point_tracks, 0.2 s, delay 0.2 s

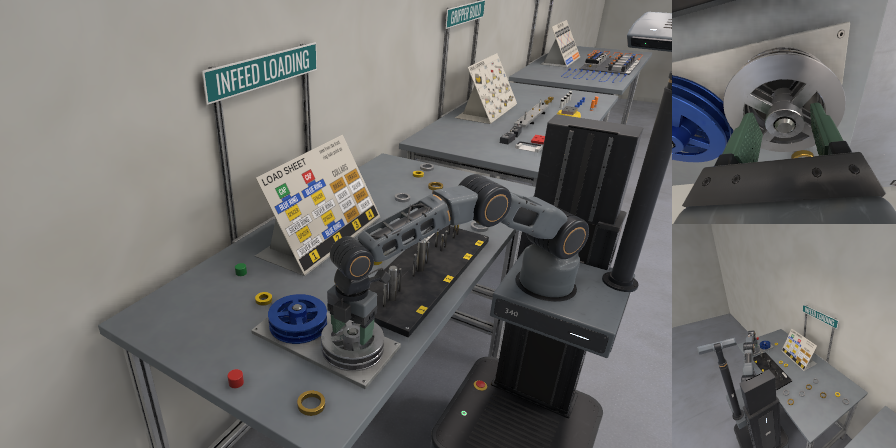R 36 234 1151, 2 88 48, 82 26 -51, 61. Base. Camera 824, -1 -88 -48
0: (350.9, 284.5, 1.093)
1: (336.3, 322.5, 1.172)
2: (367.0, 335.7, 1.130)
base: (0.000, 0.000, 0.000)

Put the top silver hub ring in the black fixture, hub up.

0: (350.9, 285.0, 1.094)
1: (341.9, 325.4, 1.164)
2: (360.8, 333.6, 1.139)
